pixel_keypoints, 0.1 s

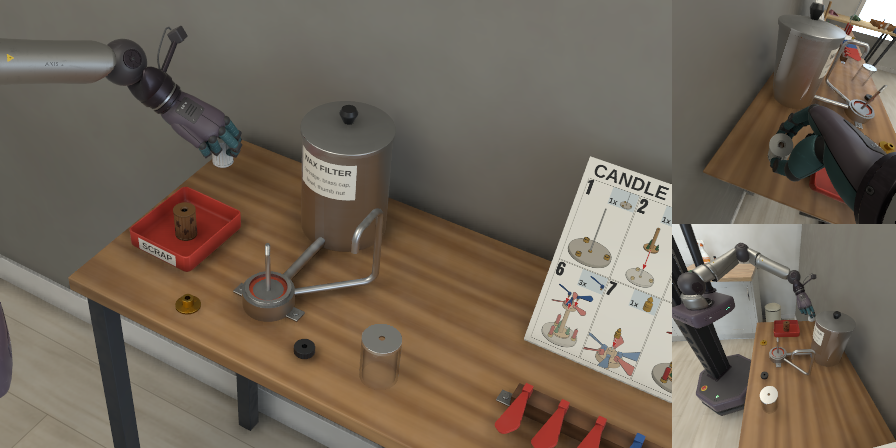R -203 -144 1778, 21 45 87, 85 36 -39, 31, tips 15 21 124, 24 66 125, 7 68 125, -10 40 60, -21 40 54. Base. Camera 1133, 3 -76 -64

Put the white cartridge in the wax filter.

R367322461386375461401388462t501513498i499494499m500497499r500501497l500500498 B500500500
